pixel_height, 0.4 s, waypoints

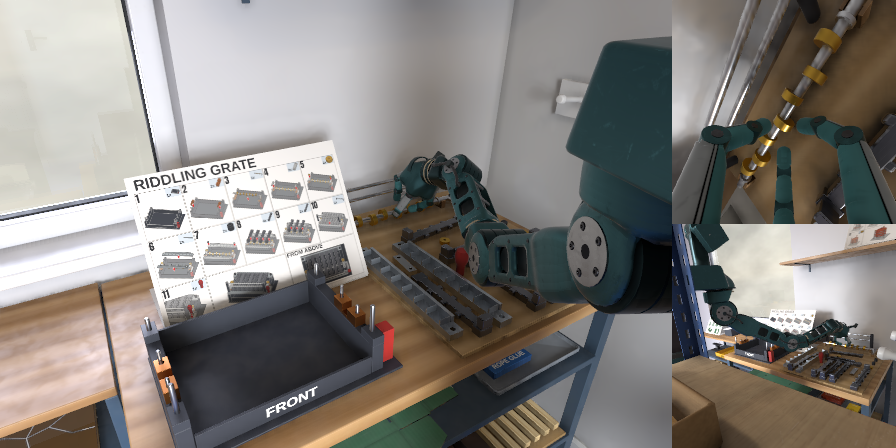R 163 502 1053, -28 82 50, 40 57 -72, 36, tips 0 -26 152, 23 13 152, -23 13 152. Base. Camera 562, -1 46 89, 100 1 0

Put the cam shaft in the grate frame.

R396212030500500500500t500500500i499500500m500500500 B500500500
